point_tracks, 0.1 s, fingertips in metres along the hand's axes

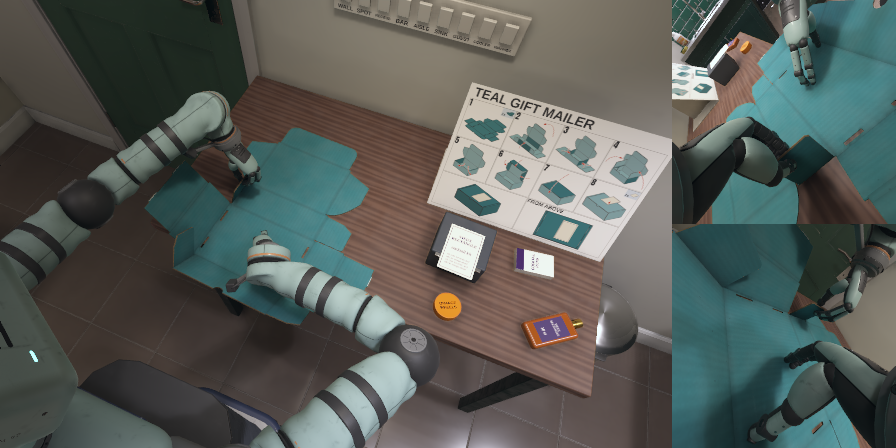R -159 84 949, -1 50 87, -24 -84 48, 81, tips 13 -11 103, 18 89 104, 3 90 105. L -224 -106 1005, -26 39 88, -89 -45 -6, 0, tips 13 -36 102, 17 -46 104, 3 -47 104. Base. Camera 1686, 2 -49 -87
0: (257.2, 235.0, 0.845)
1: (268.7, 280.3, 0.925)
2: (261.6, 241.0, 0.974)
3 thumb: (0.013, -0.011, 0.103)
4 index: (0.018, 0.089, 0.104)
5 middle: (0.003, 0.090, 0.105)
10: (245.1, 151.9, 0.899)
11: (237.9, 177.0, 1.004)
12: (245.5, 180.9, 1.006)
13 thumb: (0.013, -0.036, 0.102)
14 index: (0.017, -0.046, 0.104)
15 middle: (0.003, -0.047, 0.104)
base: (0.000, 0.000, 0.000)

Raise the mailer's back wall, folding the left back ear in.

0: (258.3, 236.1, 0.856)
1: (269.3, 281.0, 0.933)
2: (262.9, 245.8, 0.981)
3 thumb: (0.013, -0.010, 0.103)
4 index: (0.018, 0.090, 0.104)
5 middle: (0.004, 0.080, 0.108)
10: (242.6, 154.9, 0.894)
11: (237.1, 177.5, 1.002)
12: (244.8, 181.2, 1.004)
13 thumb: (0.016, -0.051, 0.095)
14 index: (0.017, -0.035, 0.099)
15 middle: (0.004, -0.042, 0.102)
